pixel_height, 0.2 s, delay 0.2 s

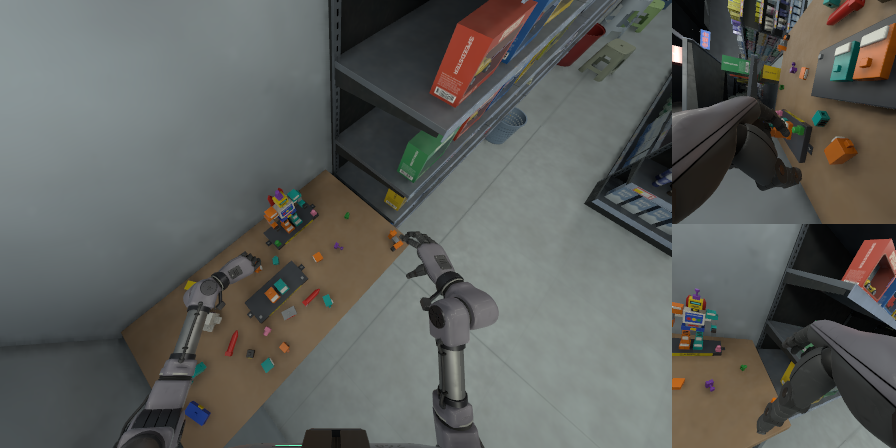R 214 649 184, -29 90 31, -8 -35 94, 96, tips 15 -12 123, 26 105 124, 5 106 125, -16 106 122, -40 102 103. L -341 865 224, -13 77 63, -94 11 -33, 31, tips 15 -15 124, 23 -78 126, 5 -44 74, -11 -40 66, -27 -38 60. Base. Head 0 66. Camera 980, 0 91 41, 100 0 0

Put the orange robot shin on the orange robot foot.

R406255330500500500500t500500500i500500500m500500500r500500500 L249261106500500500501t500500500i500500500m500499500r500500499l500500499 B500500500
